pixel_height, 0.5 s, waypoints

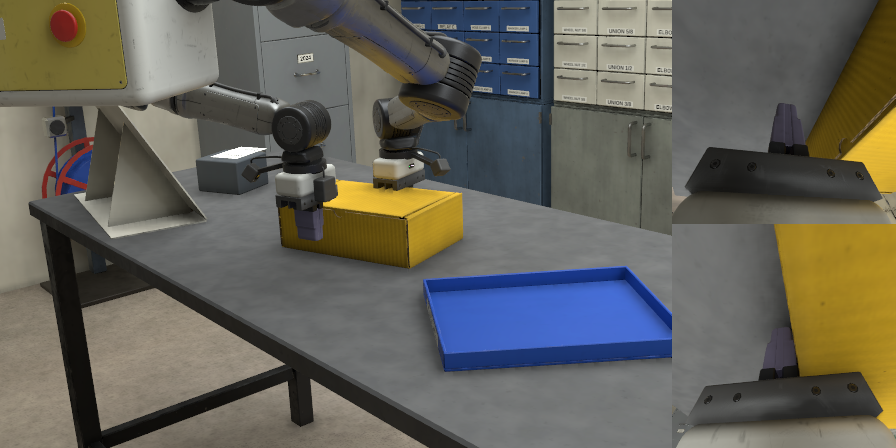R 89 451 1588, -1 100 -1, -59 -1 -80, 0. L -71 418 1385, 0 100 0, 60 0 80, 0. Base. Camera 484, -2 28 96, 100 7 0

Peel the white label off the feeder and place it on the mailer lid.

R408163121501500499501 L298208103500500500501 B500500500
